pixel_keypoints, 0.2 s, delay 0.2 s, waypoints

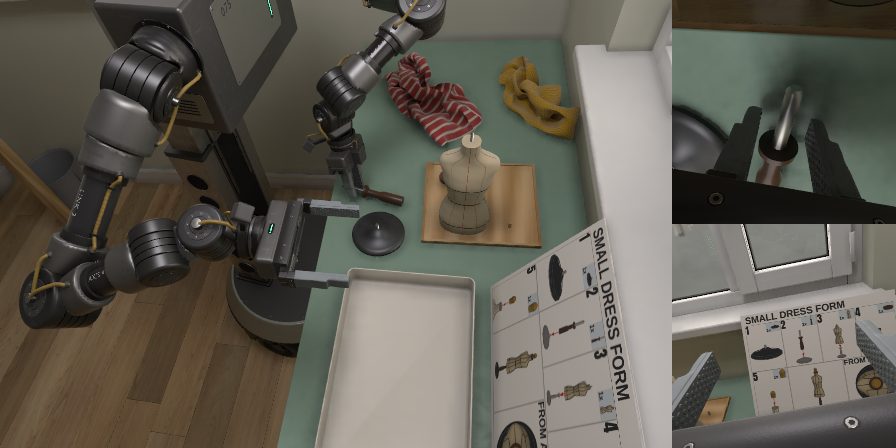R 15 29 704, 99 7 -14, -14 80 -59, 110. L 48 -93 1226, 25 76 60, 42 -65 64, 37. Camera 1745, -14 -58 -80

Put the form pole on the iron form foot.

R429518500 L506383502519440492517447511
